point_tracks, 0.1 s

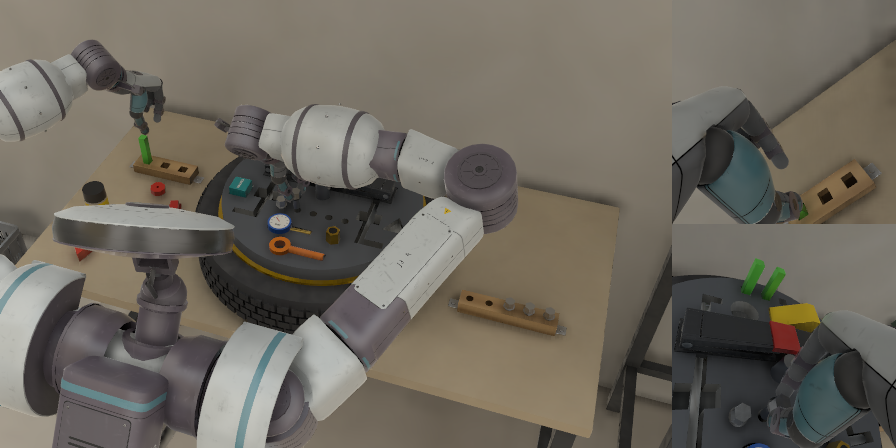R -84 -72 1707, 0 72 69, 75 -46 48, 4, tips 22 40 153, 24 74 155, 9 56 78. L -449 -248 1951, 0 72 69, -40 64 -66, 16, tips 21 -32 153, 23 -84 155, 9 -54 93. Base. Camera 1359, 0 -72 -70
0: (293.2, 143.9, 1.624)
1: (290.9, 191.3, 1.701)
2: (299.7, 186.3, 1.713)
3: (0.022, 0.040, 0.153)
4: (0.024, 0.074, 0.155)
5: (0.009, 0.056, 0.078)
10: (141.1, 78.5, 1.868)
11: (145.2, 124.6, 1.939)
12: (153.5, 116.3, 1.963)
13: (0.021, -0.032, 0.153)
14: (0.023, -0.084, 0.155)
15: (0.009, -0.054, 0.093)
base: (0.000, 0.000, 0.000)

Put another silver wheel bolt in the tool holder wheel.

0: (293.4, 143.8, 1.624)
1: (291.8, 190.7, 1.702)
2: (299.1, 186.5, 1.712)
3: (0.025, 0.056, 0.149)
4: (0.027, 0.058, 0.149)
10: (132.0, 79.9, 1.902)
11: (136.5, 125.2, 1.973)
12: (144.4, 116.9, 1.998)
13: (0.022, -0.032, 0.153)
14: (0.023, -0.083, 0.155)
